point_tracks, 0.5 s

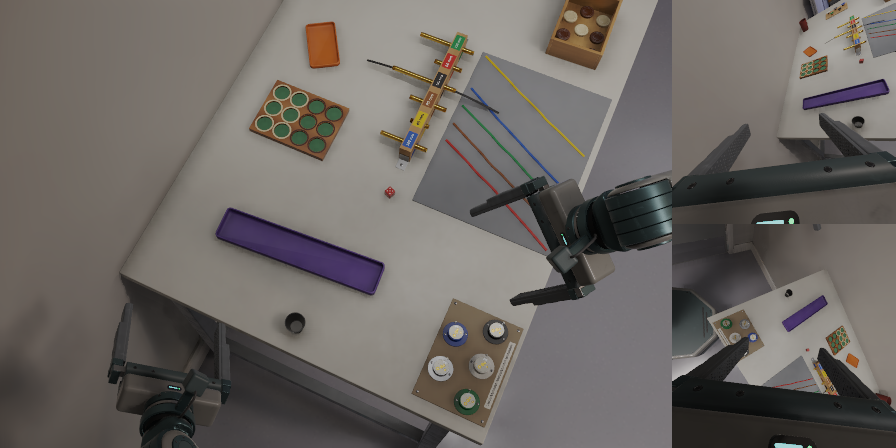R 236 43 1105, -44 21 87, -41 -91 1, 128. L -239 148 1146, -13 -56 82, 92 25 31, 128. Base. Camera 1406, -3 -37 -93
0: (558.6, 236.3, 1.000)
1: (521.6, 300.4, 1.104)
2: (478.8, 205.7, 1.106)
10: (169.5, 382.4, 1.047)
11: (221.4, 333.6, 1.169)
12: (123.2, 312.6, 1.122)
base: (0.000, 0.000, 0.000)

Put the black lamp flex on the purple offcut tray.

0: (558.4, 236.4, 1.000)
1: (521.4, 300.4, 1.104)
2: (478.6, 205.7, 1.106)
10: (169.3, 382.3, 1.048)
11: (221.2, 333.5, 1.169)
12: (123.0, 312.6, 1.122)
base: (-0.026, -0.083, 0.149)
